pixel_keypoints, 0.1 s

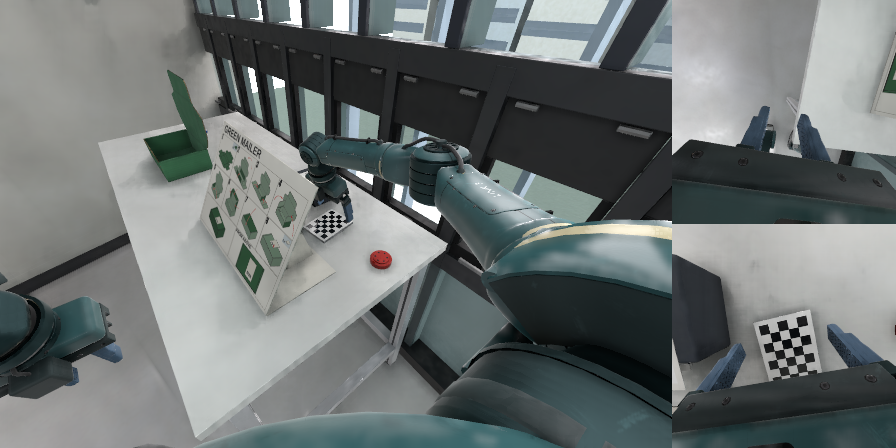R -5 -46 778, 20 60 77, 71 45 -54, 110. L -324 186 357, -14 60 79, 81 -38 44, 38. Base. Head -35 41. Camera 525, 0 -76 -65

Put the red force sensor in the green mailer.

R489429502480464497512492497 L187672500 B500500500
